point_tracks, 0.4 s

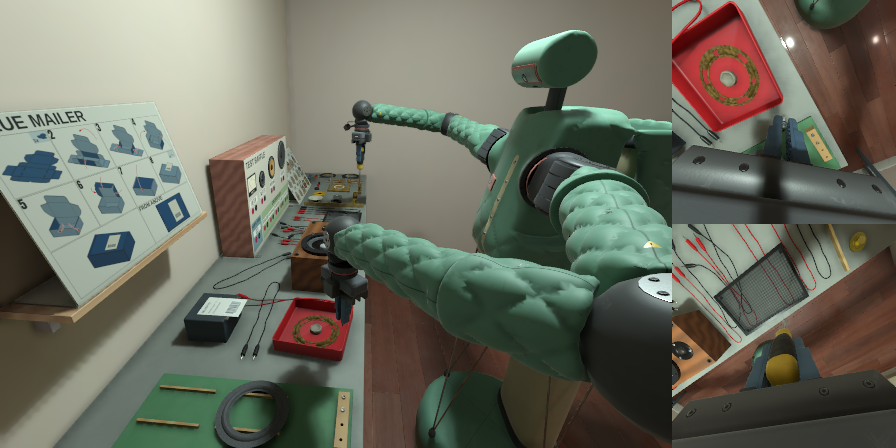R 114 -307 1482, -1 92 39, 46 -34 82, 29. L 16 217 750, -1 92 40, 64 31 -71, 7. Base. Camera 1443, 1 -92 -40
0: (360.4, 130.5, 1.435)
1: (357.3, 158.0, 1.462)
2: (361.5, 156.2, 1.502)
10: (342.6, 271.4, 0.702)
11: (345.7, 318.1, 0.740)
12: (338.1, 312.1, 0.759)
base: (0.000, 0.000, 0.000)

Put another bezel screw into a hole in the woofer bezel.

0: (360.3, 130.5, 1.436)
1: (357.6, 157.8, 1.466)
2: (361.0, 156.4, 1.498)
10: (341.8, 241.5, 0.779)
11: (343.7, 284.4, 0.821)
12: (338.7, 280.9, 0.835)
